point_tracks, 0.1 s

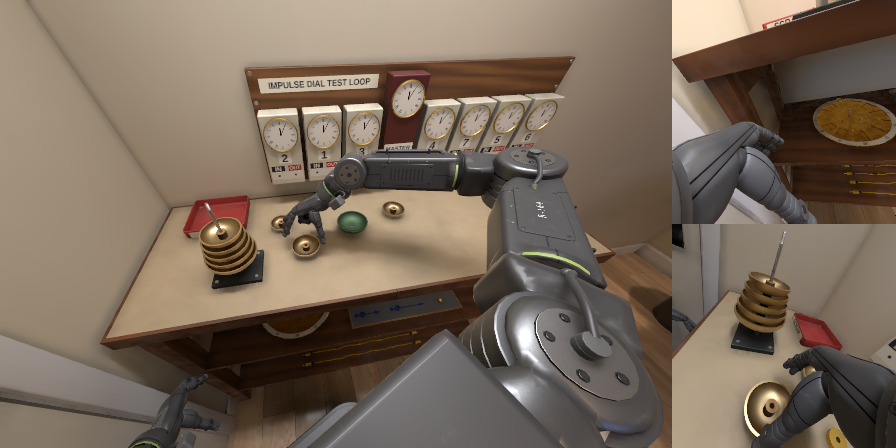R -78 30 555, -9 88 46, -96 -20 20, 81, tips 12 -10 103, 20 89 104, 5 89 106, -9 34 55, -18 33 50. L -273 379 479, 35 48 81, 60 55 -58, 81, tips 13 10 103, 18 -89 104, 3 -89 105, -11 -90 102, -24 -88 86. Base. Head -33 44. Camera 1311, 0 -71 -70
0: (305.0, 189.0, 0.500)
1: (322.9, 239.6, 0.545)
2: (285.1, 231.0, 0.565)
3: (0.012, -0.010, 0.103)
4: (0.020, 0.089, 0.104)
5: (0.005, 0.089, 0.106)
6: (-0.009, 0.034, 0.055)
7: (-0.018, 0.033, 0.050)
10: (150.0, 411.8, 0.382)
11: (213.7, 425.6, 0.449)
12: (201.3, 377.8, 0.508)
13: (0.013, 0.010, 0.103)
14: (0.018, -0.089, 0.104)
15: (0.003, -0.089, 0.105)
16: (-0.011, -0.090, 0.102)
17: (-0.024, -0.088, 0.086)
base: (0.000, 0.000, 0.000)
head: (-0.585, 0.773)

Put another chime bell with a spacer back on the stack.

0: (305.4, 189.5, 0.502)
1: (323.1, 239.9, 0.546)
2: (285.7, 231.3, 0.567)
4: (0.020, 0.088, 0.105)
10: (149.9, 411.8, 0.382)
11: (213.7, 425.7, 0.449)
12: (201.2, 377.8, 0.508)
